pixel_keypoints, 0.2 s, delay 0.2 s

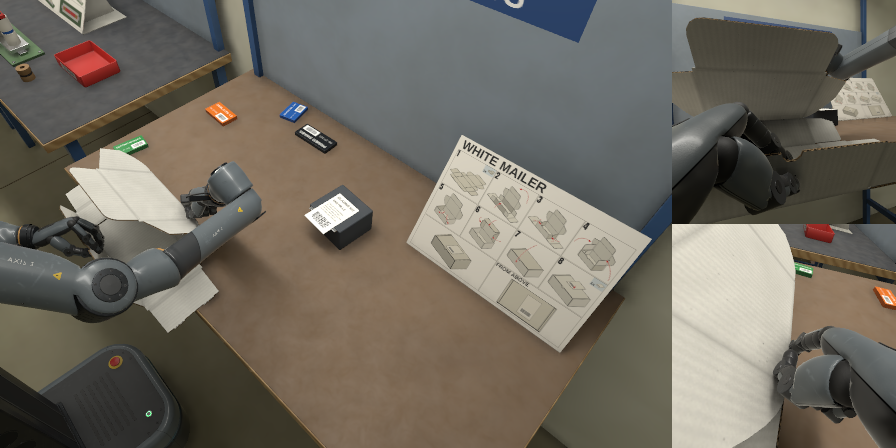R -340 1 1143, -27 78 56, -47 -61 64, 0, tips 36 77 94, 30 110 121, 6 41 64, -13 38 60. L -584 62 1127, 77 55 32, -59 81 5, 0, tips 18 -35 123, 24 -49 124, 6 -49 123, -13 -52 118. Base. Camera 1811, 0 -63 -78

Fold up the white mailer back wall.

R366439500363503499359496499t500500500i500499500m500500500r500500500 L217489501262536500266526501t505466483i498526484m500502499r500500500 B500500500
